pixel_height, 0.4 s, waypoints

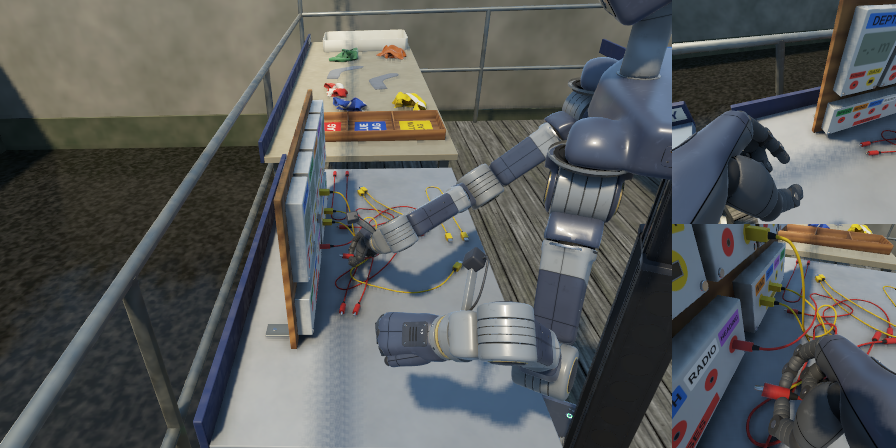R 14 734 1007, -52 85 10, 13 -4 99, 2, tips 17 34 106, 21 56 108, 7 45 62, -10 43 55, -22 42 50. L 88 565 563, 5 79 61, 99 3 -11, 15, tips 15 -26 124, 15 -68 126, 7 -43 74, -10 -40 66, -22 -39 59. Base. Camera 809, -2 53 85, 100 3 0

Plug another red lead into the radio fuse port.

R339262065499500500498t502517490i501484490m500500500r500500500l500500500 L400334244500500500501t500500500i500500500m500500500r500500500l500500499 B500500500
